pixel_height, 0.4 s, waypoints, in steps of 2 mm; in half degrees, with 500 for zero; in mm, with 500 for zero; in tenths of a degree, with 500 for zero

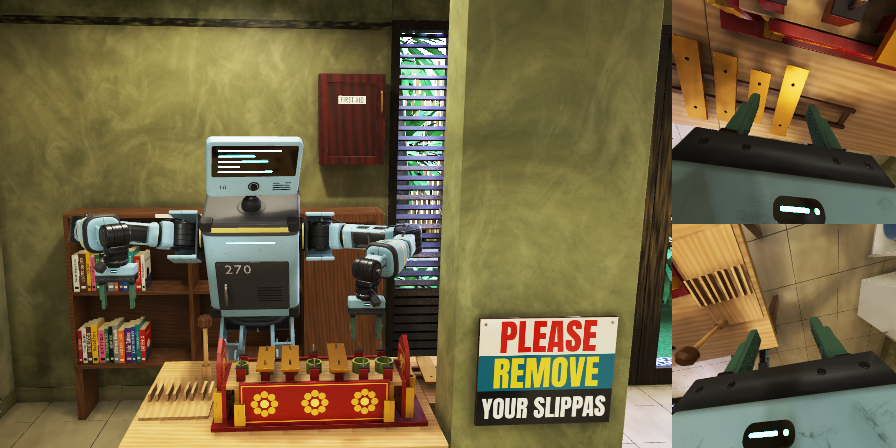R -641 525 1668, 0 100 0, -100 0 -6, 70. L 96 637 1723, 0 100 -1, -100 0 -5, 65. Base. Camera 1538, 0 17 99, 100 -1 0

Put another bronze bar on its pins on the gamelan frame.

R118303506 L401350411500503500500 B500500500
